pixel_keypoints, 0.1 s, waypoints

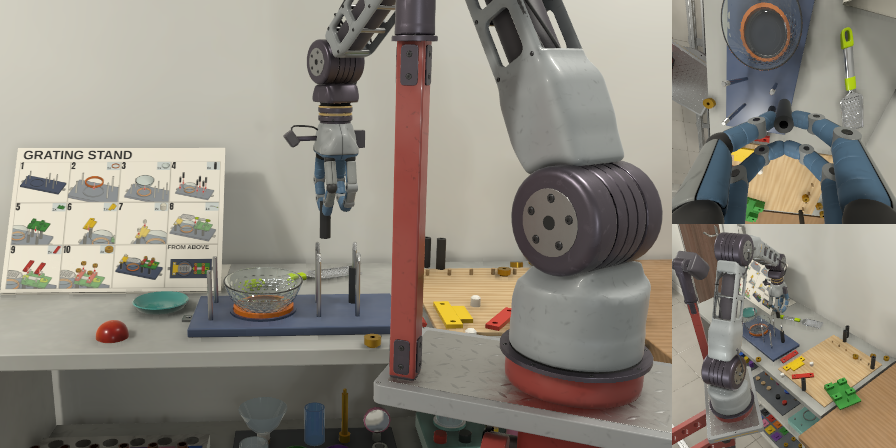R -1 -32 1275, 0 97 23, -26 -22 94, 12, tips 18 -14 145, 18 14 145, -18 5 142, -18 -5 142. Base. Camera 1281, 0 -97 -22

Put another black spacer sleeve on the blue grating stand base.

R491371480492474484491471476t500524487i500467481m500476486r500524486 B500500501
